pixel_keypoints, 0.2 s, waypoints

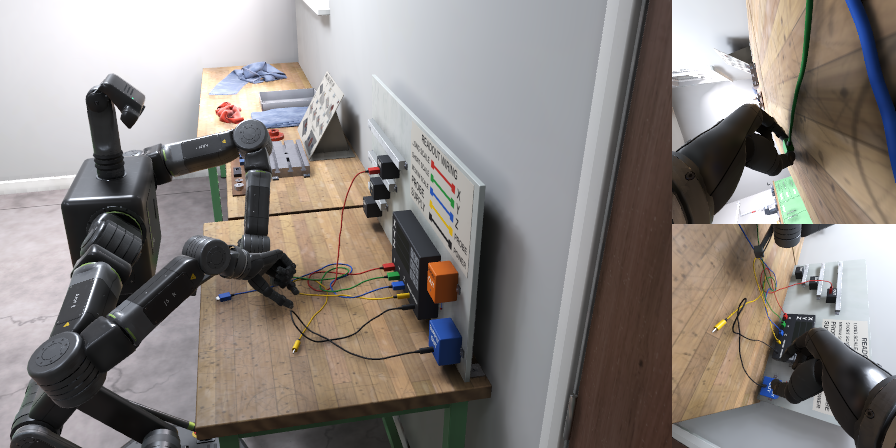R -95 151 1314, 72 67 20, 17 -44 88, 19, tips 15 23 124, 15 71 125, 7 43 74, -10 40 66, -22 39 59. L -280 110 1814, -67 40 62, -47 41 -78, 7, tips 15 -30 124, 16 -62 125, 6 -44 67, -9 -40 59, -21 -40 54. Base. Camera 908, -3 -90 -44

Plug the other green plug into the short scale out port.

R411550500452615498457598502t500500500i500500500m500500500r500501499l500500499 L427530500400556501404551497t503477492i504522491m500500497r500499498l500499499 B500500500
